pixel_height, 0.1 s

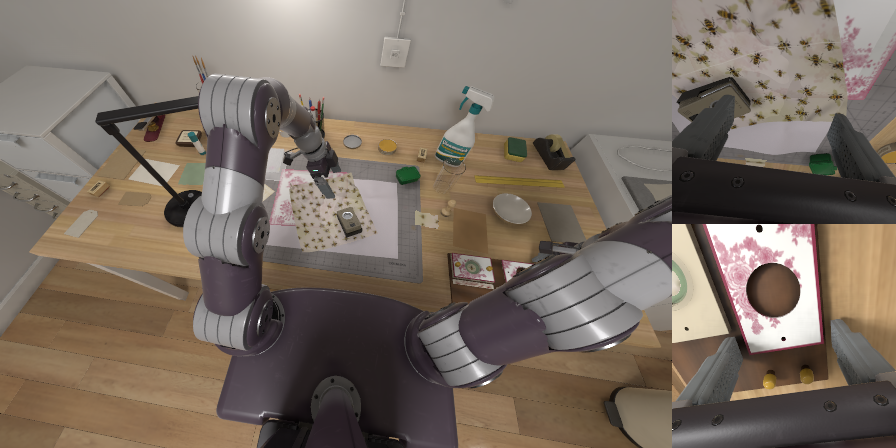R 586 663 211, 0 100 0, 15 0 99, 90. L -10 597 496, 35 94 -4, 19 -3 98, 94. Base. Camera 689, 0 87 50, 100 0 0

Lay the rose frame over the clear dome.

R544275026500500500496 L332181092 B500500500
